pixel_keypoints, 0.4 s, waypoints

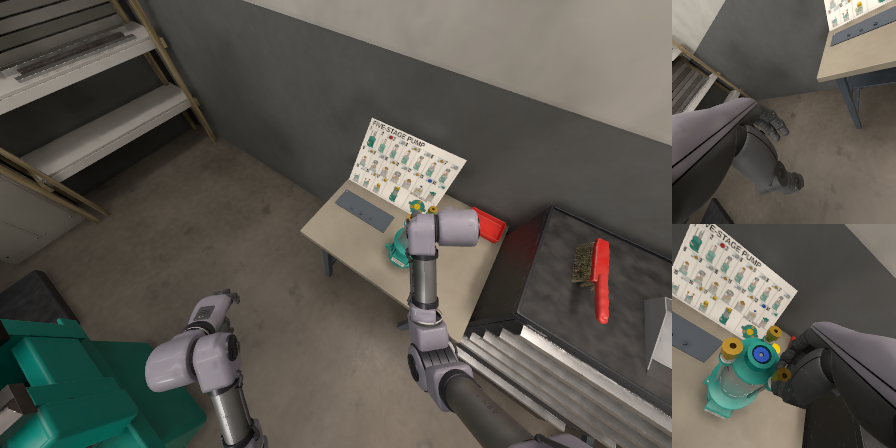R 293 24 661, -2 48 88, 63 -67 38, 16, tips 16 32 124, 22 62 125, 5 64 124, -12 41 57, -28 39 52. L -286 250 615, -6 51 86, 12 86 -50, 60, tips 15 -10 125, 24 -84 126, 5 -84 125, -14 -85 122, -36 -84 109. Base. Camera 1643, 0 -49 -87

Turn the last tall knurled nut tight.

R617478499596513506600508492t502526489i499487495m500488495r500502499l500501499 L378622500394661497398610503t500500500i500500500m500500500r500500500l500500500 B500500500
